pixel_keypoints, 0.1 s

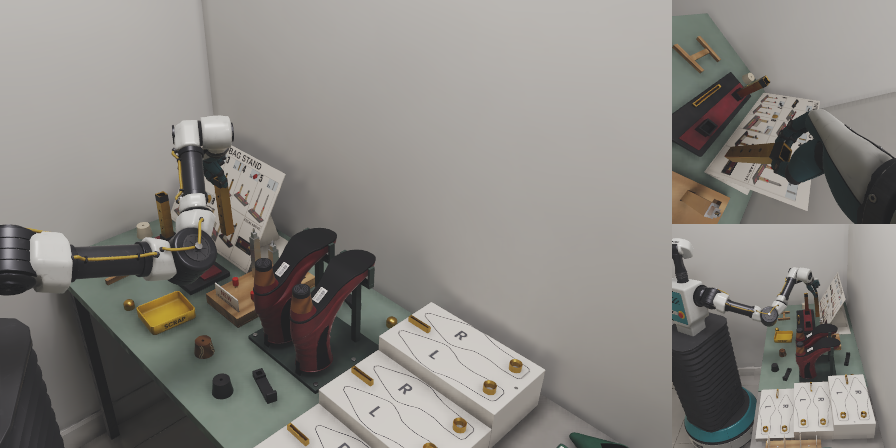R -300 -112 1680, 27 65 71, -68 -39 61, 20, tips 15 28 124, 24 63 126, 7 63 125, -10 42 56, -22 42 51. Base. Camera 1076, 0 -85 -52

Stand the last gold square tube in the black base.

R345395507367449509362444503t503526491i498485495m499489496r500500500l500500500 B500500500
